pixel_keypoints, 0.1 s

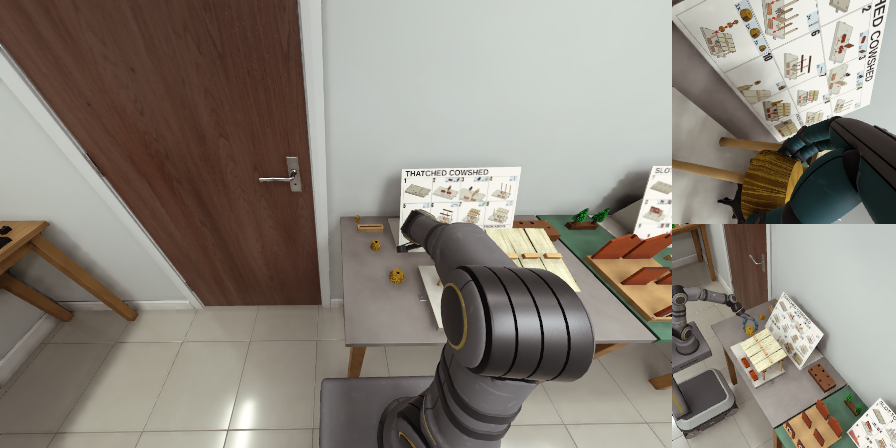R 323 92 644, 53 78 33, 49 -60 64, 51, tips 13 6 105, 20 70 105, 5 70 105. Base. Camera 663, 0 -74 -68

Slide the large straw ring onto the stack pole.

R596501511611561514614540499t501514499i499492499m500493499 B500500500
